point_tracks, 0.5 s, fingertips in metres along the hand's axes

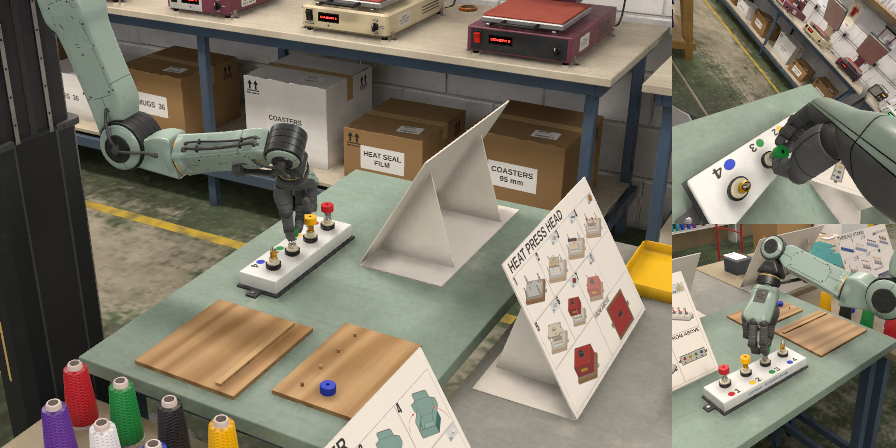R -91 9 2033, 2 90 43, 13 -43 89, 20, tips 19 37 148, 31 76 150, 8 76 149, -13 49 76. Base. Camera 988, -2 -90 -43
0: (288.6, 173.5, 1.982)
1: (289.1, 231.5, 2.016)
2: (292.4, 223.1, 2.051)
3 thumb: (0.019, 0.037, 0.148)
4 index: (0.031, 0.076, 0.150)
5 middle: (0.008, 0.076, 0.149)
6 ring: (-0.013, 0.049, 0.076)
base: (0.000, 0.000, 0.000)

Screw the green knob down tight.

0: (287.4, 173.5, 1.982)
1: (284.7, 228.8, 2.028)
2: (294.7, 225.7, 2.040)
3 thumb: (0.020, 0.047, 0.146)
4 index: (0.030, 0.070, 0.148)
5 middle: (0.008, 0.071, 0.148)
6 ring: (-0.013, 0.050, 0.070)
